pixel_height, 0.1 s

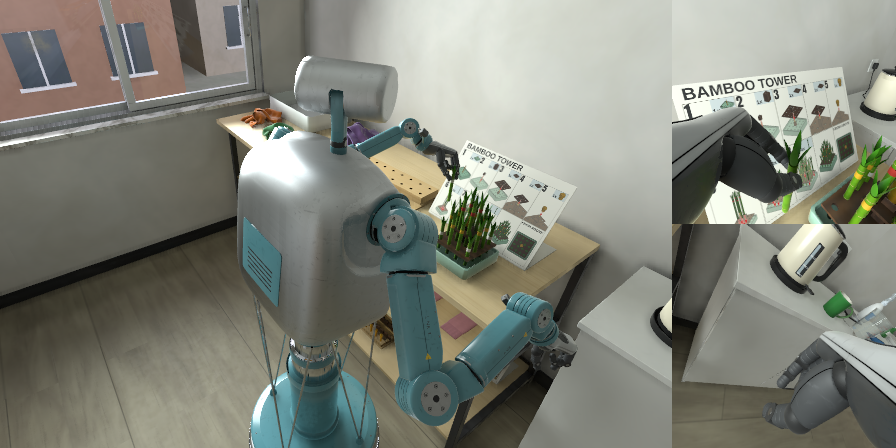R 514 820 610, 0 100 -1, 100 0 3, 13, tips 15 27 124, 15 67 125, 7 44 74. L 413 667 1252, 26 71 -65, -93 0 -37, 1, tips 15 -35 124, 16 -56 125, 7 -45 63. Base. Camera 879, 1 57 82, 100 -2 0

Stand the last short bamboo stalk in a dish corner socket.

R545364059500500500501t500500500i500500500m500500499 L461183213500512500499t501489497i502510497m500500500 B500500500
